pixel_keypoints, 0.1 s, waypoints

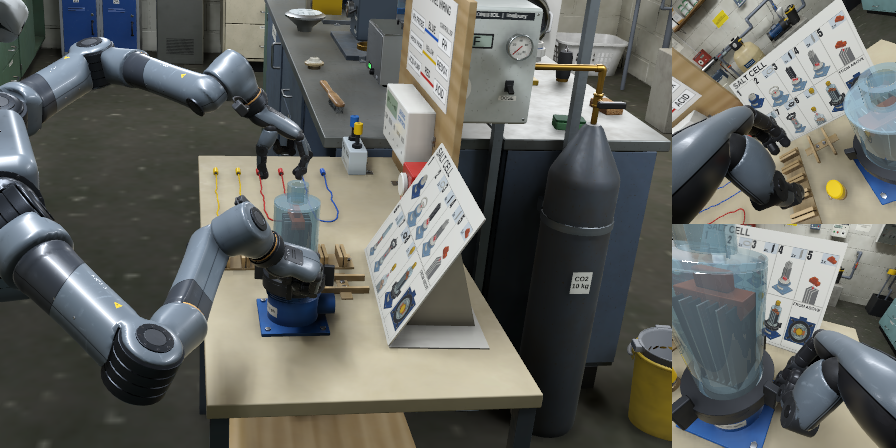R -72 115 1713, -10 63 77, 99 0 12, 0, tips 24 43 81, 23 47 124, 6 44 75, -13 40 66. L -107 -103 1851, -7 91 40, -96 5 -28, 50, tips 17 -13 124, 27 -80 125, 6 -80 124, -13 -40 67. Camera 1744, 6 -92 -39

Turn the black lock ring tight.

R441527505434586505444586504t500500499i500500500m500500500r500500500 L448333500427421500463419501t500500500i500499500m500499500r500500499
